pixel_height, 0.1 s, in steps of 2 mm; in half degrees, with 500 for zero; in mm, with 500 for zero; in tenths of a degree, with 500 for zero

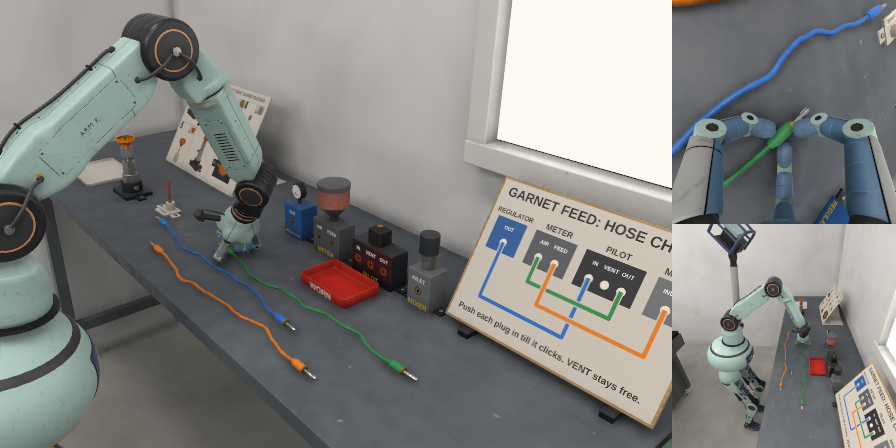R -254 675 1328, -36 82 44, 41 -28 87, 23, tips 0 -19 132, 17 10 133, -17 10 133. Base. Camera 1533, 0 42 91, 100 0 0

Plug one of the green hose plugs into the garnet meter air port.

R227250427501500500492t500504501i495497500m504497500
